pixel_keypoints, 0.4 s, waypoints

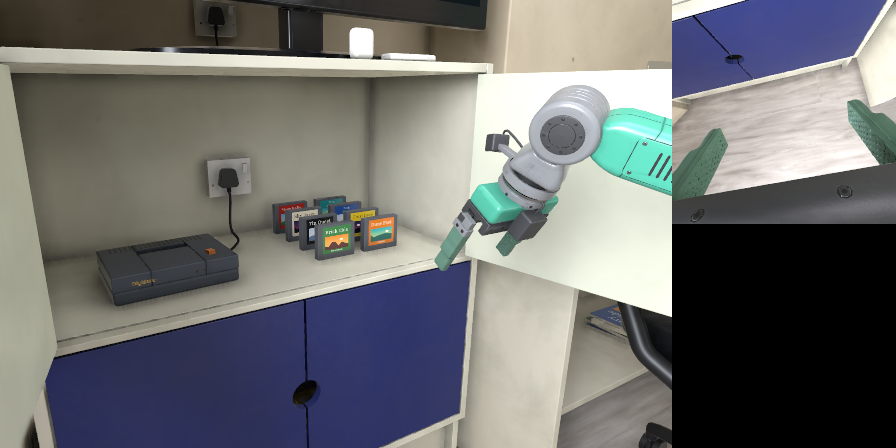R 199 41 691, -27 68 68, 87 -14 48, 110. Base. Camera 941, 0 -96 -27

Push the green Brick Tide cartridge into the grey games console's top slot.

R681449502 B603500501
